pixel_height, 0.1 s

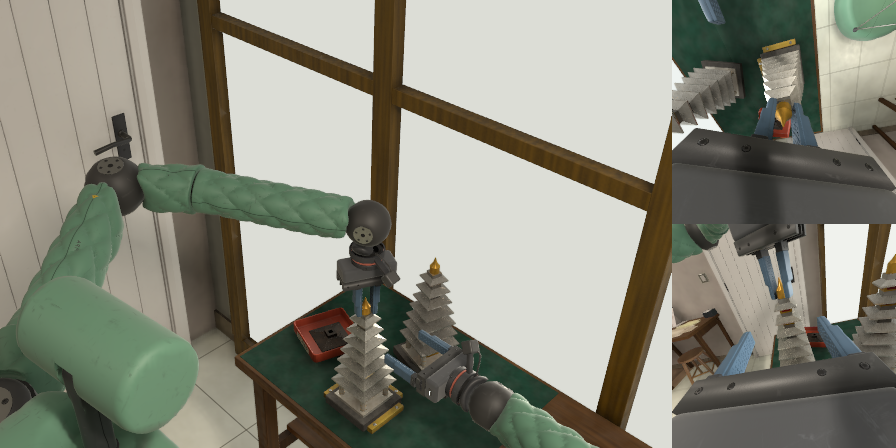R 134 1068 1143, -69 0 73, 73 0 69, 88. L 54 1037 1229, 0 100 0, -95 0 -30, 22. Camera 1314, 0 56 83, 100 1 0

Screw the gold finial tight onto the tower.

R406348245500500500500 L365307276500559500478
